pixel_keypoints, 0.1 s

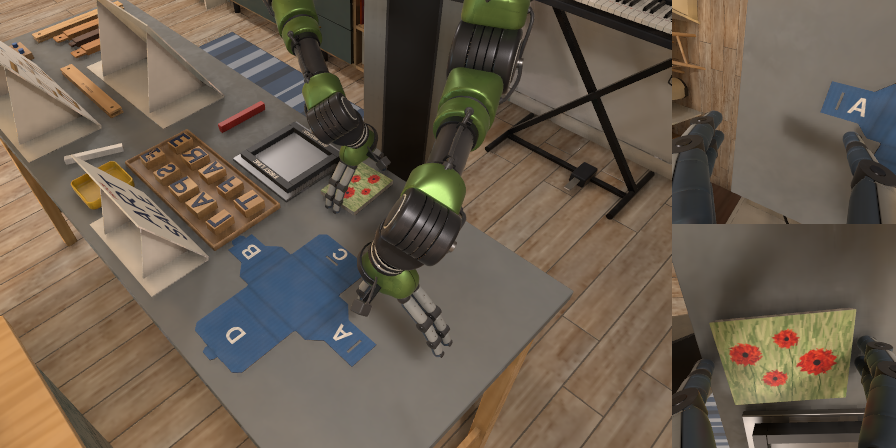R 50 -84 1199, 3 67 74, -68 56 -47, 126, tips 0 -84 140, 12 83 141, -12 83 141. L 99 153 835, 22 76 61, -75 -27 61, 126, tips 0 75 145, 12 -74 147, -12 -74 147. Base. Camera 845, -3 -67 -74

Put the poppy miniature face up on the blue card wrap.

R521377497t500508505i500491505m500493504 L550564500 B500500500
